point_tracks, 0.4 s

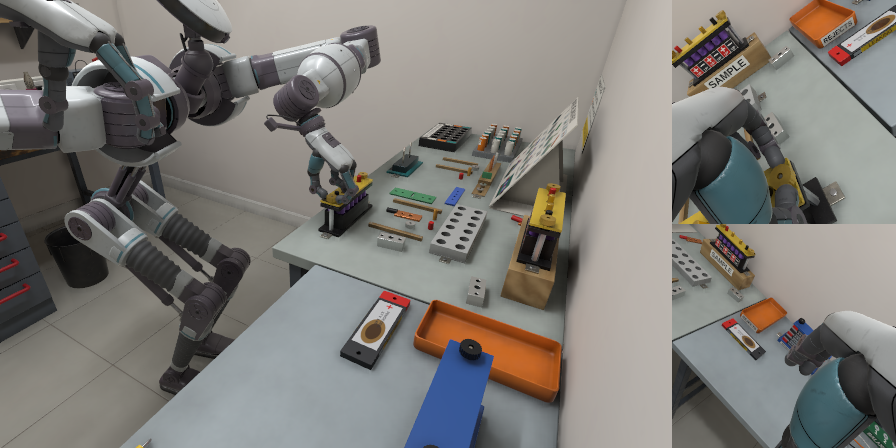R -303 -132 497, -1 87 49, 98 10 -16, 119, tips 21 -14 152, 30 130 154, 6 130 155. L -8 -59 942, -2 87 49, -86 -26 43, 11, tips 28 -37 133, 27 -80 135, 9 -56 78. Base. Camera 1296, 2 -87 -49
0: (69.8, 14.8, 0.439)
1: (52.9, 117.5, 0.508)
2: (148.7, 124.2, 0.486)
3: (0.021, -0.014, 0.152)
4: (0.030, 0.130, 0.154)
5: (0.006, 0.130, 0.155)
10: (332.6, 151.6, 0.883)
11: (326.3, 197.4, 0.948)
12: (337.3, 200.4, 0.935)
13: (0.028, -0.037, 0.133)
14: (0.027, -0.080, 0.135)
15: (0.009, -0.056, 0.078)
base: (0.000, 0.000, 0.000)

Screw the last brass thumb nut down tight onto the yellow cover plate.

0: (69.7, 14.8, 0.439)
1: (52.9, 117.4, 0.508)
2: (148.6, 124.1, 0.486)
10: (332.4, 151.7, 0.883)
11: (325.1, 197.2, 0.950)
12: (338.1, 200.8, 0.934)
13: (0.028, -0.033, 0.133)
14: (0.027, -0.083, 0.135)
15: (0.009, -0.056, 0.079)
